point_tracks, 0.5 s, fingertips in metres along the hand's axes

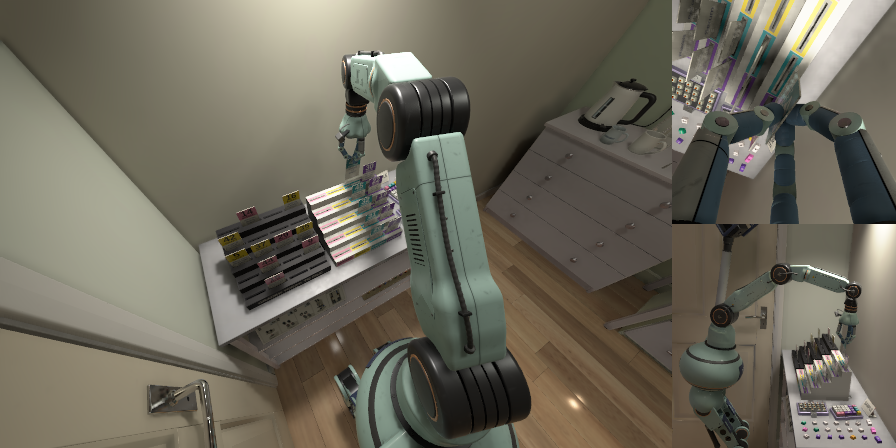R 59 -221 761, 1 65 76, -48 -66 58, 0, tips 0 -9 146, 6 5 144, -6 5 144. Base. Head -29 52. Camera 1525, 0 -62 -79
0: (354.3, 122.0, 0.670)
1: (354.1, 158.8, 0.755)
2: (350.9, 155.9, 0.766)
3 thumb: (0.000, -0.009, 0.146)
4 index: (0.006, 0.005, 0.144)
5 middle: (-0.006, 0.005, 0.144)
base: (0.000, 0.000, 0.000)
head: (-0.503, 0.904)

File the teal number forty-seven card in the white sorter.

0: (354.3, 123.3, 0.672)
1: (354.1, 159.8, 0.757)
2: (351.0, 156.9, 0.769)
3 thumb: (0.000, -0.002, 0.142)
4 index: (0.000, 0.000, 0.140)
5 middle: (0.000, 0.000, 0.140)
head: (-0.502, 0.904)
